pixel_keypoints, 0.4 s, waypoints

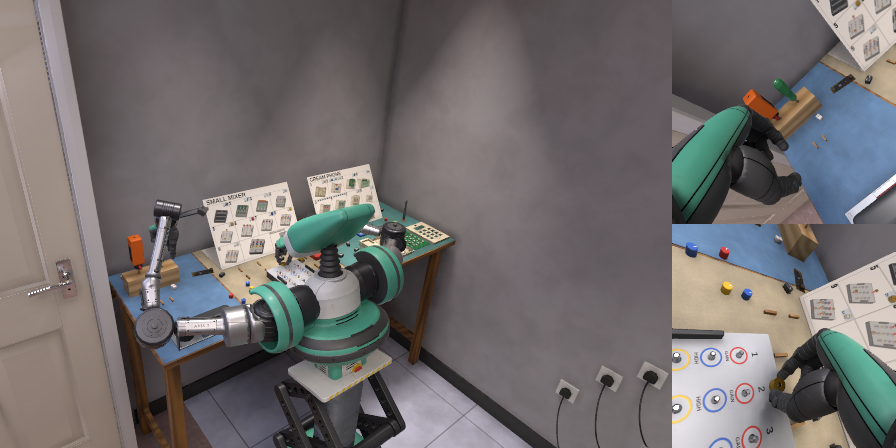R -218 159 1886, -10 88 46, -99 -6 -10, 5, tips 16 33 124, 15 61 126, 7 45 63, -10 43 56, -22 42 51. L -528 87 1442, -8 89 45, 49 43 -76, 18, tips 15 -24 125, 15 -70 125, 7 -43 74, -10 -40 66, -21 -39 60. Base. Camera 1065, 8 -89 -45

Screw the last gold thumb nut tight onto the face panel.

R449517500448555497446554502t501508498i501491497m500500500r500500501l500500500 L332489500337544498334534503t500500500i500500500m500500500r500500500l500500500 B500500500
